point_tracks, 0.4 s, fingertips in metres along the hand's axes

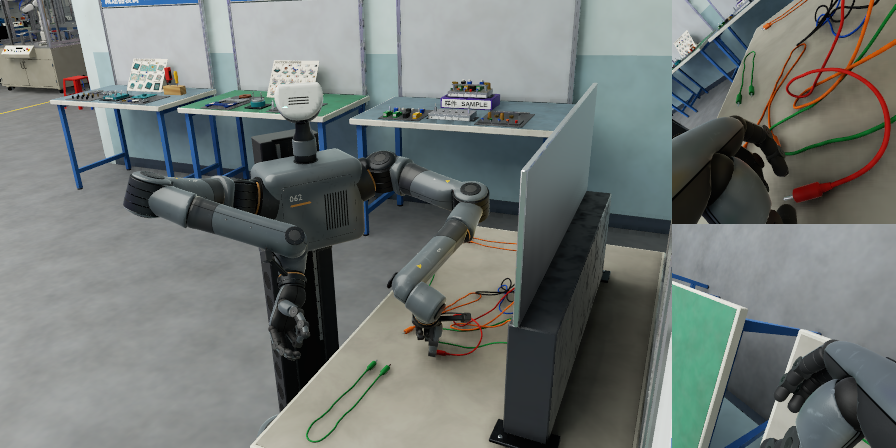R -80 247 1284, 46 52 -72, -52 82 26, 36, tips 17 20 123, 26 73 124, 6 73 124, -13 41 66. L 244 314 1556, 7 92 39, -9 40 -91, 14, tips 17 -25 108, 26 -68 109, 6 -43 75, -13 -40 67. Base. Camera 921, -6 -92 -39
0: (274.2, 305.7, 1.370)
1: (303.5, 331.0, 1.276)
2: (290.0, 351.6, 1.291)
3 thumb: (0.017, 0.020, 0.123)
4 index: (0.026, 0.073, 0.124)
5 middle: (0.006, 0.073, 0.124)
6 ring: (-0.013, 0.041, 0.066)
10: (431.3, 306.1, 1.508)
11: (432.0, 351.0, 1.540)
12: (431.2, 343.1, 1.571)
13 thumb: (0.017, -0.025, 0.108)
14 index: (0.026, -0.068, 0.109)
15 middle: (0.006, -0.043, 0.075)
16 ring: (-0.013, -0.040, 0.067)
base: (0.000, 0.000, 0.000)

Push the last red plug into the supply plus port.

0: (274.8, 305.9, 1.369)
1: (304.1, 331.2, 1.276)
2: (290.6, 351.8, 1.291)
10: (433.5, 313.6, 1.517)
11: (434.2, 358.3, 1.547)
12: (433.4, 350.4, 1.579)
13 thumb: (0.017, -0.025, 0.107)
